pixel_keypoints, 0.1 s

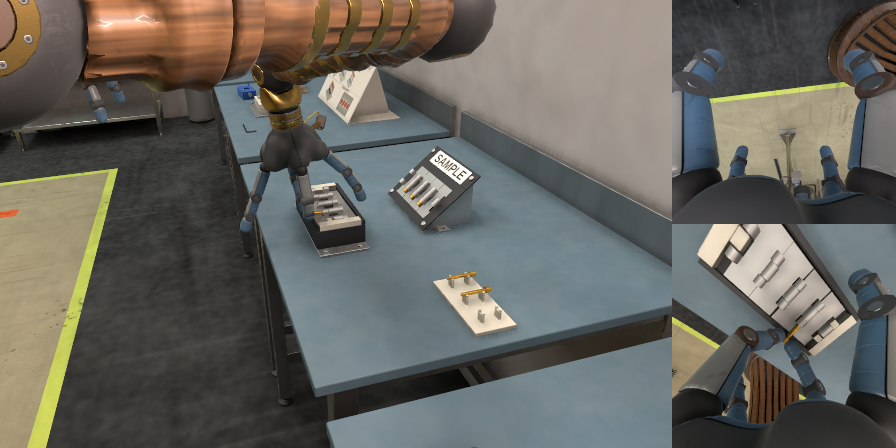R -60 -28 1054, 16 86 49, 27 44 -86, 6, tips 0 -12 179, 115 0 177, 0 14 179, -124 0 174. L -549 -241 1093, 4 89 46, 80 25 -55, 195, tips 0 110 179, 110 0 179, 0 -110 179, -110 0 179. Base. Camera 521, -4 -89 -46

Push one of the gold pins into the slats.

R457395500468472502471482497t500498499i500500500m500501499r501500500 L220236500265336500211316500 B500500500
